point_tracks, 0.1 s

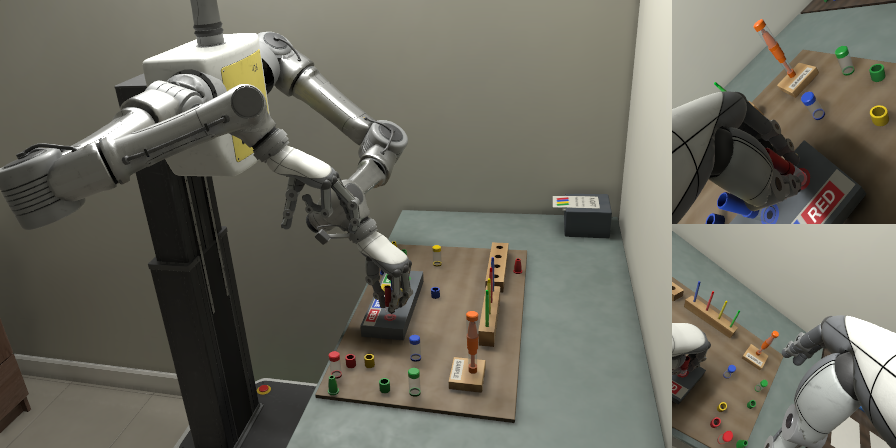R -28 -4 1133, 10 90 42, 96 4 -29, 104, tips 9 -10 133, 26 112 135, 7 113 135, -11 43 71. L 111 165 1338, 9 92 38, -80 -16 58, 8, tips 16 -36 134, 26 -61 136, 7 -60 135, -11 -47 60. Camera 793, -10 -90 -42
0: (311.3, 156.5, 1.083)
1: (286.2, 219.6, 1.151)
2: (352.7, 222.0, 1.115)
3: (0.009, -0.010, 0.133)
4: (0.026, 0.112, 0.135)
5: (0.007, 0.113, 0.135)
6: (-0.011, 0.043, 0.071)
10: (384.5, 250.3, 1.292)
11: (382.5, 300.7, 1.346)
12: (394.0, 303.8, 1.330)
13: (0.016, -0.036, 0.134)
14: (0.026, -0.061, 0.136)
15: (0.007, -0.060, 0.135)
16: (-0.011, -0.047, 0.060)

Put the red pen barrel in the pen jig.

0: (311.3, 156.5, 1.083)
1: (286.2, 219.7, 1.151)
2: (352.6, 222.0, 1.115)
6: (-0.012, 0.044, 0.072)
10: (384.5, 250.3, 1.292)
11: (382.3, 300.6, 1.346)
12: (394.2, 303.9, 1.329)
14: (0.026, -0.062, 0.136)
